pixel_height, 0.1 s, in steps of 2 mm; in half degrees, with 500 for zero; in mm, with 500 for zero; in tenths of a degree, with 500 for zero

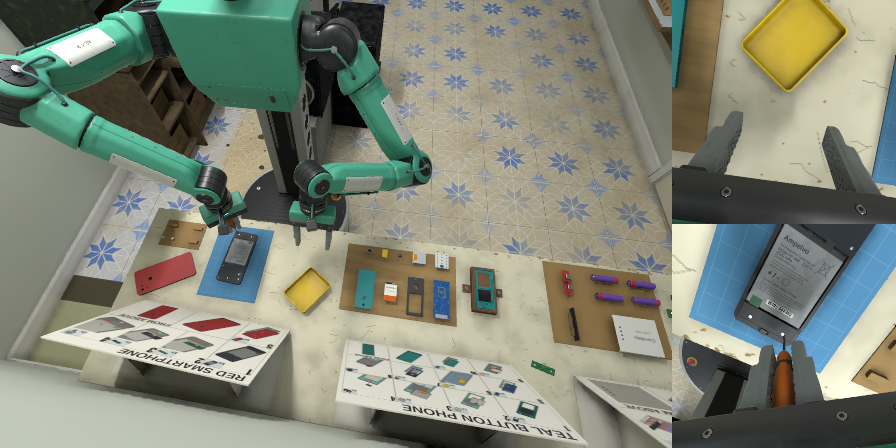R -311 862 469, 0 100 1, -88 0 -47, 15. L -76 832 400, -6 94 -34, -99 0 16, 71. Base. Camera 1751, -1 88 48, 100 2 0

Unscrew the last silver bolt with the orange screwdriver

R233225444500560500485 L312242459 B500500500
